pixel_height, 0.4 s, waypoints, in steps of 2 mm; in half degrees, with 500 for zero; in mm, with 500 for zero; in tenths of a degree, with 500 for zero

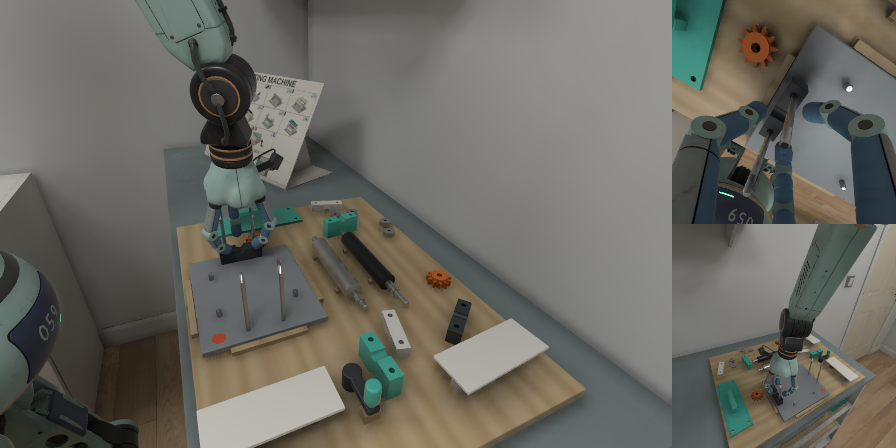R -156 321 515, -6 99 14, 41 15 -90, 40, tips 0 -27 151, 24 14 147, -25 14 147. Base. Camera 1237, 1 49 87, 100 -3 0

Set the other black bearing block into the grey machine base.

R245201494499477499503t500497496i501500500m499501500 B500500500
